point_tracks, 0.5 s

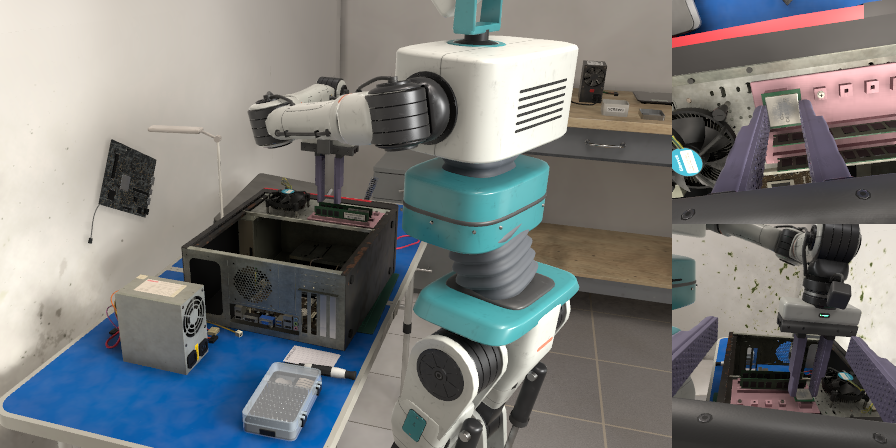R 115 -244 1632, -49 32 -81, -87 -19 45, 128. L -17 -62 1588, -2 93 38, 94 14 -30, 30. Base. Camera 739, 1 -93 -38
0: (401.2, 115.6, 1.730)
1: (408.9, 128.6, 1.599)
2: (355.1, 121.0, 1.666)
10: (328.7, 149.2, 1.543)
11: (338.0, 198.5, 1.581)
12: (318.4, 195.9, 1.596)
base: (0.000, 0.000, 0.000)

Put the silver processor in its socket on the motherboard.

10: (316.9, 136.1, 1.486)
11: (325.8, 187.5, 1.525)
12: (307.6, 185.1, 1.538)
